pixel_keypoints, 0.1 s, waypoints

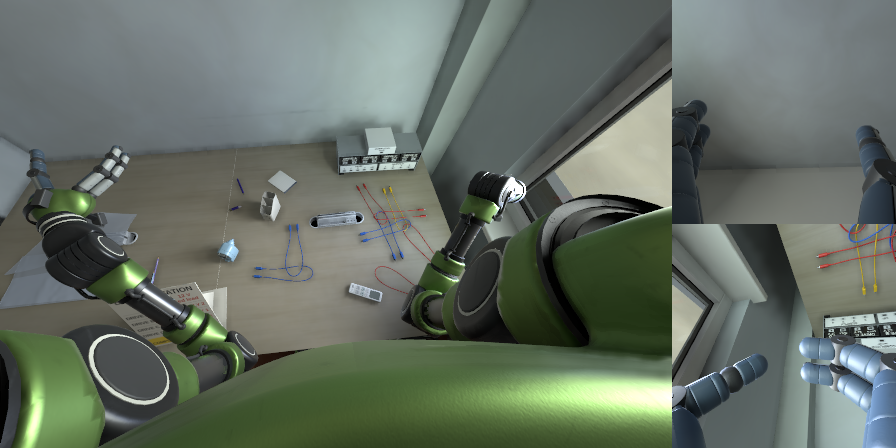R 502 -102 742, 26 -9 96, -96 -7 26, 25, tips 0 -21 130, 12 20 130, -12 20 130. L -529 -140 462, -11 -93 34, -99 6 -16, 126, tips 0 75 146, 12 -74 147, -12 -74 147. Base. Head -12 62. Camera 1818, 0 -47 -88

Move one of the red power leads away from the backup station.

R666451499657453499642452499t500500500i500500500m500500500 L227477499203399499285397497t500500499m500501500 B506502565 E499500
